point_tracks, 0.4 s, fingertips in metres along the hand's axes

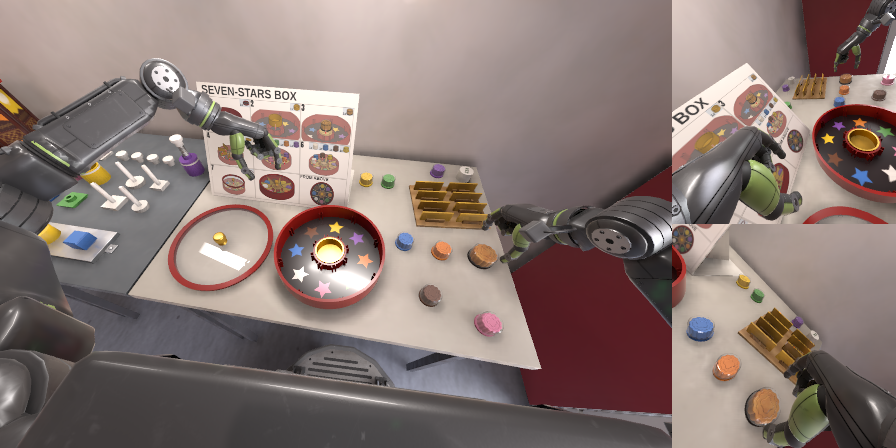R 362 39 508, 0 60 80, -6 -80 60, 48, tips 15 4 124, 15 90 126, 6 44 74, -10 41 64, -21 39 59. L -170 -129 530, 20 79 58, -84 44 -31, 33, tips 15 -14 124, 15 -80 125, 6 -43 74, -10 -40 66, -22 -39 60. Base. Camera 506, 0 -60 -80
0: (531.8, 205.1, 0.412)
1: (502.3, 253.4, 0.487)
2: (487.6, 228.1, 0.528)
3 thumb: (0.015, 0.004, 0.124)
4 index: (0.015, 0.090, 0.126)
5 middle: (0.006, 0.044, 0.074)
6 ring: (-0.010, 0.041, 0.064)
7 little: (-0.021, 0.039, 0.059)
10: (240.9, 113.9, 0.461)
11: (252.4, 172.4, 0.522)
12: (273.6, 164.3, 0.539)
13 thumb: (0.015, -0.014, 0.124)
14 index: (0.015, -0.080, 0.125)
15 middle: (0.006, -0.043, 0.074)
16 ring: (-0.010, -0.040, 0.066)
17 little: (-0.022, -0.039, 0.060)
base: (0.000, 0.000, 0.000)

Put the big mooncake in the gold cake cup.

0: (529.1, 207.2, 0.416)
1: (500.3, 254.7, 0.492)
2: (485.9, 229.6, 0.532)
3 thumb: (0.015, 0.005, 0.124)
4 index: (0.015, 0.090, 0.125)
5 middle: (0.006, 0.044, 0.075)
6 ring: (-0.010, 0.040, 0.065)
10: (241.0, 113.9, 0.461)
11: (252.5, 172.4, 0.522)
12: (273.7, 164.3, 0.539)
13 thumb: (0.015, -0.013, 0.124)
15 middle: (0.006, -0.043, 0.073)
16 ring: (-0.010, -0.040, 0.065)
